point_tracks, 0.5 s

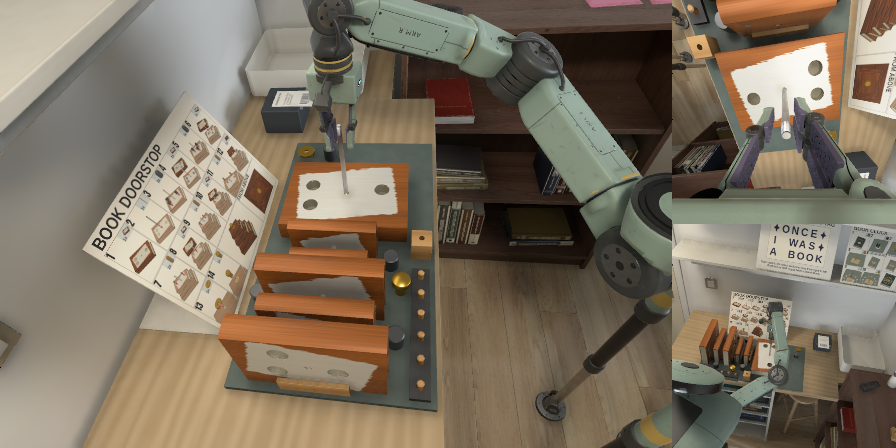R 9 -166 792, 9 65 76, -96 -15 24, 24. Base. Camera 1570, -10 -65 -76
0: (334.1, 80.5, 0.701)
1: (351.0, 138.1, 0.787)
2: (328.9, 135.9, 0.797)
base: (0.000, 0.000, 0.000)

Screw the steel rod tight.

0: (333.6, 80.5, 0.703)
1: (347.4, 130.9, 0.804)
2: (331.9, 142.6, 0.785)
